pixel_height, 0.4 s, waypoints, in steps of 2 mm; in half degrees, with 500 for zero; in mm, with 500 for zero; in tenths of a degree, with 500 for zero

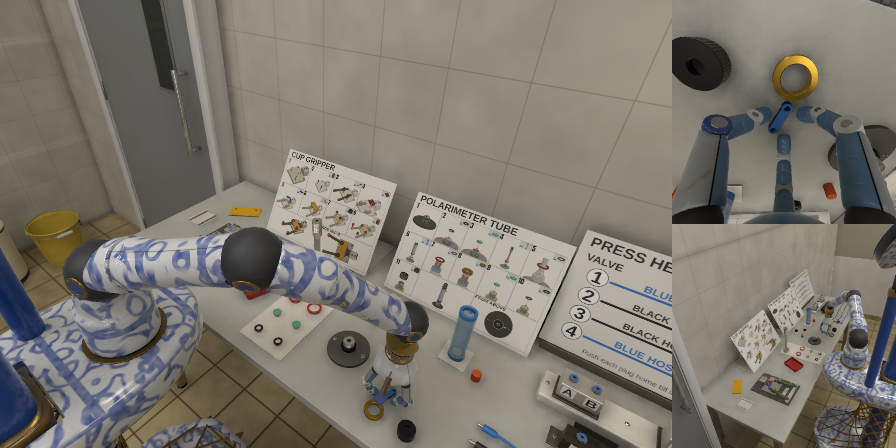R 134 814 521, -6 100 7, -55 -9 83, 34, tips 0 -25 146, 22 13 146, -22 13 147. Base. Camera 1631, 1 57 82, 100 -2 0

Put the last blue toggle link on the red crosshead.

R386390407500500500476t500512500i489493500m512493499
